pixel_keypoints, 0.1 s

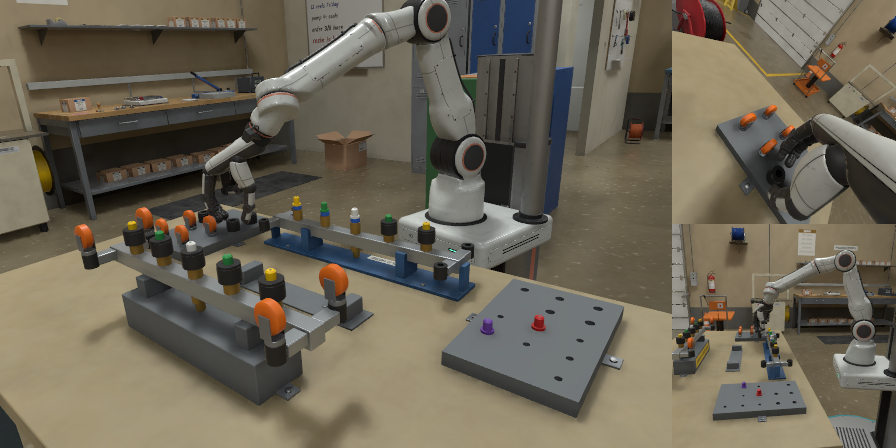R -244 -23 1121, 5 94 34, -94 -6 33, 43, tips 21 34 176, 34 99 178, 9 98 178, -14 57 94, -30 56 85. Base. Camera 402, -5 -94 -33

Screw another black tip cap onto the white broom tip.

R391418504407492505387490503t499500500i500501500m500500500l500500500 B500500500
